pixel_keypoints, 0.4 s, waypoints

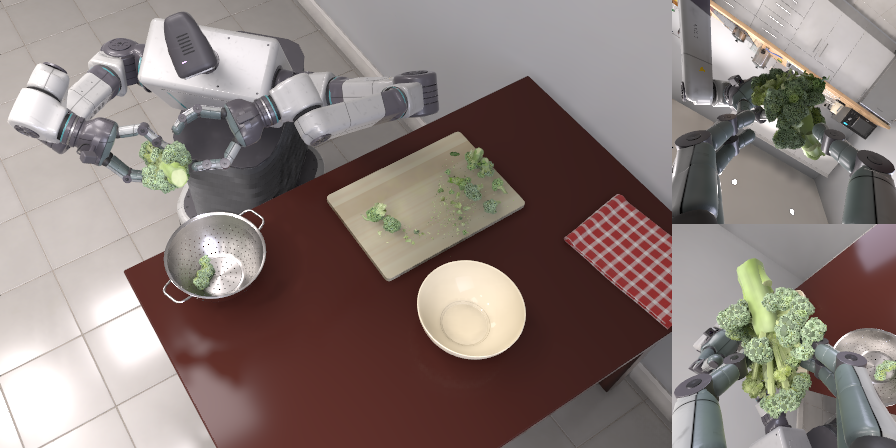R -348 -117 1397, 89 36 28, -45 79 42, 43, tips 0 -40 145, 12 18 147, -12 23 146. L -281 -149 1385, -88 44 -16, 44 90 2, 63, tips 0 41 145, 12 -40 147, -12 -40 146. Camera 1587, 2 -55 -83

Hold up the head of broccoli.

R260372500325392502317423497t500534490i500474489m500473489 L401351498355420498334359498t500500500i500500500m500500500
